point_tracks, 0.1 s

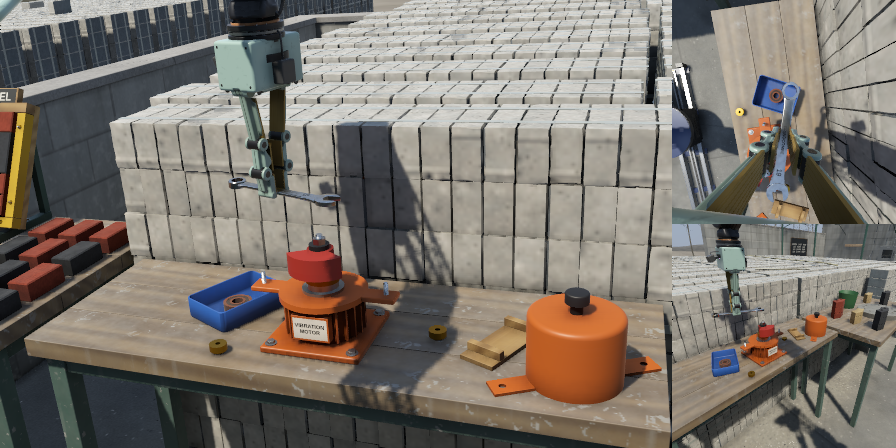R -107 -72 1261, 7 93 36, 60 -33 73, 18. Camera 1402, -7 -94 -34
0: (264.1, 110.3, 1.218)
1: (264.3, 183.6, 1.247)
2: (279.2, 177.2, 1.274)

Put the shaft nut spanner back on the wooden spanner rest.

0: (294.0, 112.6, 1.193)
1: (297.3, 186.0, 1.226)
2: (303.4, 182.4, 1.243)
